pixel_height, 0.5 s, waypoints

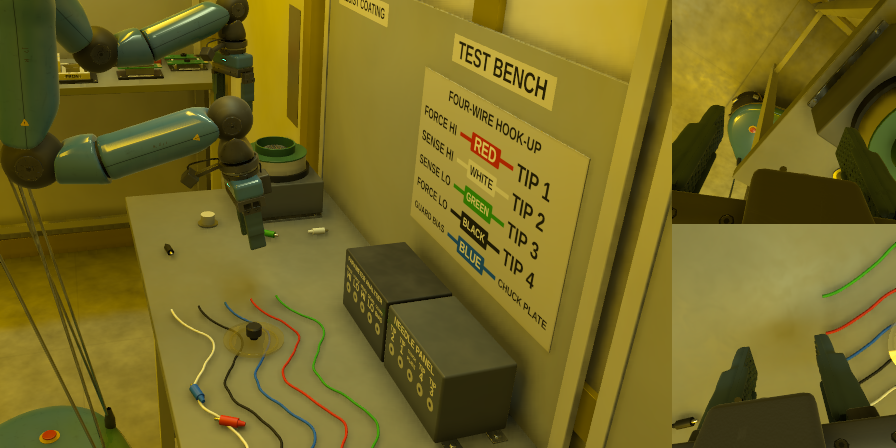R -120 596 1194, 16 98 7, 36 1 -93, 50. L -222 513 1728, 0 100 0, 72 0 -70, 94. Base. Camera 709, 2 43 90, 100 -5 0

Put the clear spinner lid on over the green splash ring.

R237308073499504500500 L232102196 B500500500
